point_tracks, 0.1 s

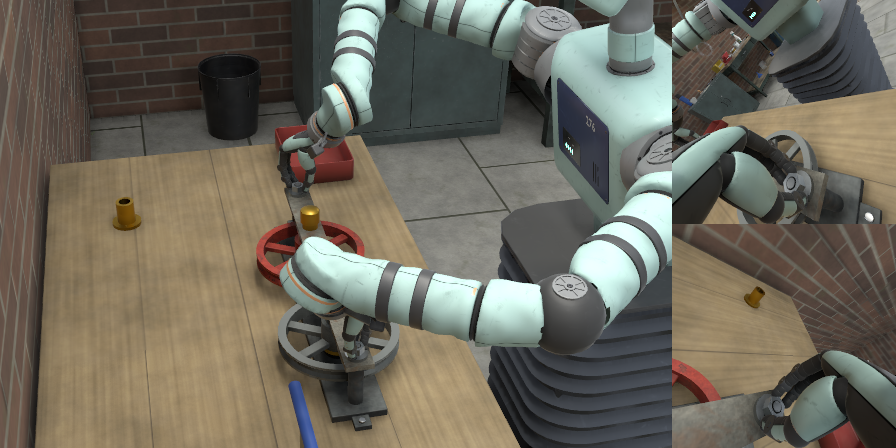R -65 -69 1716, 0 84 54, -76 -35 54, 18, tips 13 23 104, 18 55 105, 4 54 105. L 28 163 1348, 0 84 54, -38 50 -78, 17, tips 13 -24 104, 18 -54 105, 4 -53 105. Base. Camera 970, 0 -85 -53
0: (295.8, 120.2, 1.651)
1: (305.3, 186.6, 1.705)
2: (288.8, 179.3, 1.726)
3: (0.013, 0.023, 0.104)
4: (0.018, 0.055, 0.105)
5: (0.004, 0.054, 0.105)
10: (356.3, 270.9, 1.284)
11: (350.5, 351.8, 1.334)
12: (360.4, 335.4, 1.363)
13: (0.013, -0.024, 0.104)
14: (0.018, -0.054, 0.105)
15: (0.004, -0.053, 0.105)
base: (0.000, 0.000, 0.000)

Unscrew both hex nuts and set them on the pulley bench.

0: (295.7, 120.6, 1.651)
1: (305.3, 185.6, 1.709)
2: (288.7, 181.0, 1.722)
3: (0.013, 0.027, 0.103)
4: (0.017, 0.052, 0.104)
5: (0.004, 0.053, 0.105)
10: (356.2, 271.1, 1.283)
11: (353.5, 351.0, 1.335)
12: (357.2, 336.3, 1.361)
13: (0.013, -0.029, 0.103)
14: (0.018, -0.048, 0.105)
15: (0.004, -0.051, 0.104)
base: (0.000, 0.000, 0.001)
